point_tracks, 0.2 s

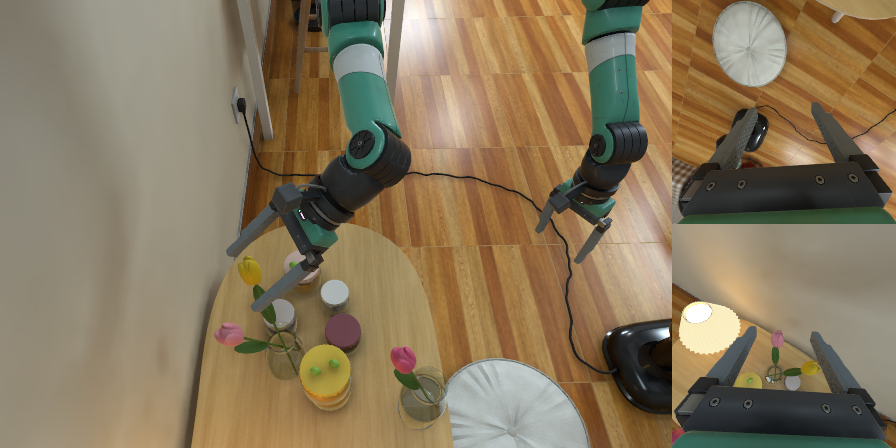R -120 71 637, -70 62 35, -46 -77 44, 80. L 434 34 901, 0 65 76, -58 -62 53, 80. Base. Camera 991, -2 -58 -81
0: (306.7, 220.0, 0.595)
1: (261.6, 305.5, 0.615)
2: (233.8, 245.6, 0.659)
10: (584.4, 197.8, 0.809)
11: (538.5, 224.5, 0.927)
12: (581.5, 257.6, 0.874)
base: (0.000, 0.000, 0.000)

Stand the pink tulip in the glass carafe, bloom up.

0: (308.0, 231.9, 0.617)
1: (264.5, 314.1, 0.637)
2: (237.4, 255.6, 0.681)
10: (578.1, 207.3, 0.831)
11: (534.0, 232.2, 0.949)
12: (575.7, 264.9, 0.896)
